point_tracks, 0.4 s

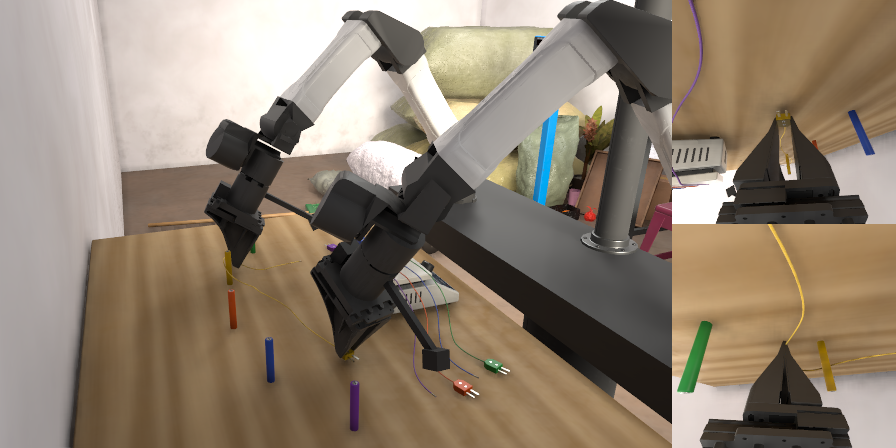R -171 66 986, -50 86 14, 15 25 -96, 0. L 14 161 730, -44 64 63, -72 17 -67, 15. Camera 1232, 0 -93 -36
0: (270.3, 201.7, 0.969)
1: (237.7, 258.7, 0.996)
2: (237.5, 262.2, 0.977)
10: (392.4, 295.7, 0.654)
11: (336.4, 351.2, 0.718)
12: (355.3, 342.7, 0.741)

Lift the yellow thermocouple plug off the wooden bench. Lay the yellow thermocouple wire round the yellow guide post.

0: (289.3, 205.6, 0.948)
1: (255.8, 264.4, 0.973)
2: (257.1, 268.4, 0.955)
10: (396.3, 298.4, 0.651)
11: (342.5, 352.6, 0.718)
12: (356.0, 346.5, 0.735)
